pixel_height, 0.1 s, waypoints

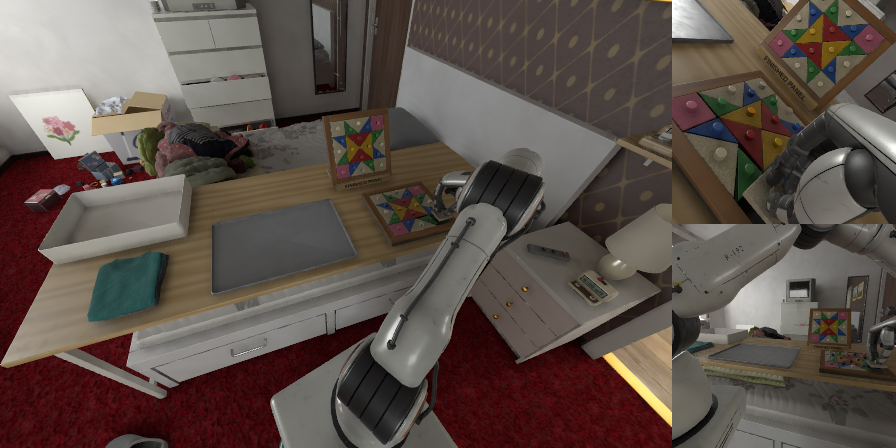R 407 654 711, -3 100 4, -62 -5 78, 6, tips 21 52 176, 34 78 178, 9 79 178, -14 59 85, -30 57 77. Base. Camera 728, 0 72 69, 100 0 0

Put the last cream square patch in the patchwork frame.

R443209067500501499494t500504499i499498499m500498499r499500499l501500500 B500500500
